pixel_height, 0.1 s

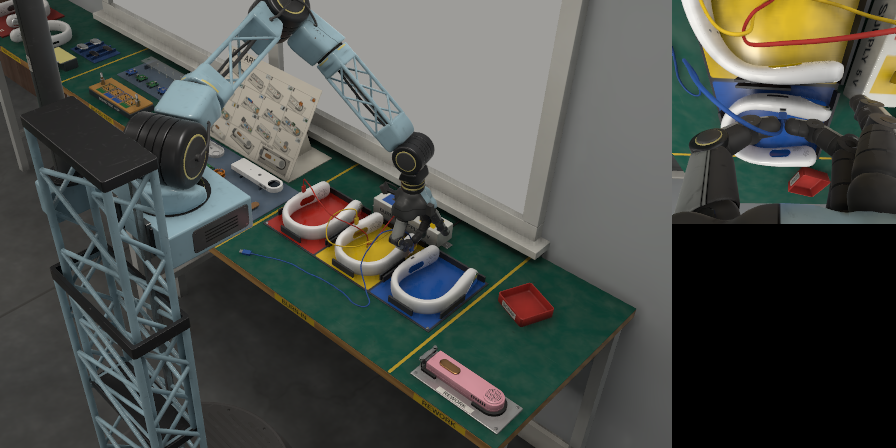R 207 1394 1675, 5 100 -3, 70 -1 72, 4, tips 0 -17 158, 30 94 176, 0 11 160, -30 101 174. Base. Camera 1489, 0 62 78, 100 0 0

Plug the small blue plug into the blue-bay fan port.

R412243096501500502496t500509495i500500500m500488492r500506496 B500500500
